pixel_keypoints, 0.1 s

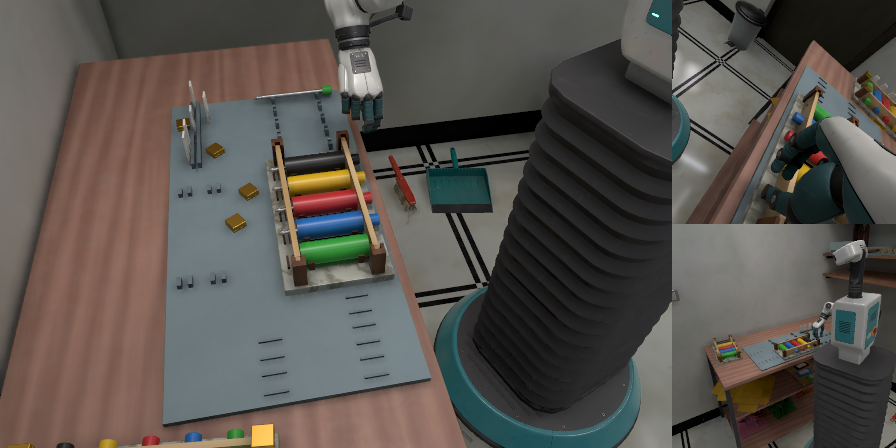R 62 -202 1102, 2 68 73, 19 72 -67, 14, tips 15 33 124, 23 61 125, 7 62 125, -10 40 66, -21 39 59. Base. Camera 1621, -1 -68 -73

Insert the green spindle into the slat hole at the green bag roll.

R533262501529335502534353498t500501500i500500500m499499500l500500499 B486489513
